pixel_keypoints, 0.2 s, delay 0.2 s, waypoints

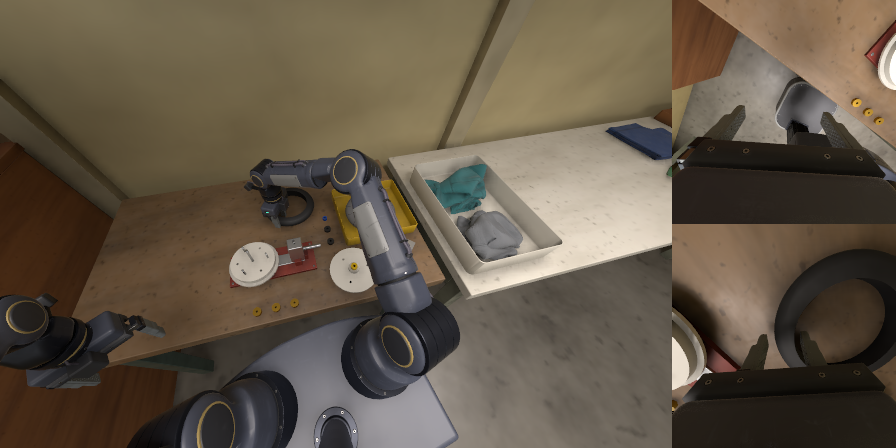R -211 -18 851, 0 59 80, 25 -78 57, 46. L -418 261 449, 0 59 81, 73 -55 41, 110. Base. Camera 1508, 0 -59 -80

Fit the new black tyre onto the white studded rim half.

R438460505440502506447483505 L235679499 B500500500
